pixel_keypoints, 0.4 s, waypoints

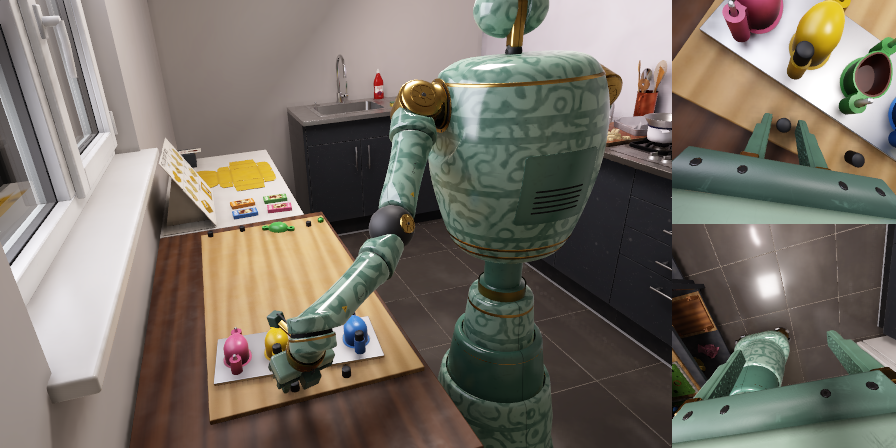R 605 -156 1715, 6 91 40, 96 -16 22, 110. L -81 313 942, -20 64 74, 85 -26 45, 32. Base. Camera 695, -6 -91 -40

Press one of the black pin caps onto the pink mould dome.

R668386500 L467695500464729494452739506 B500500500
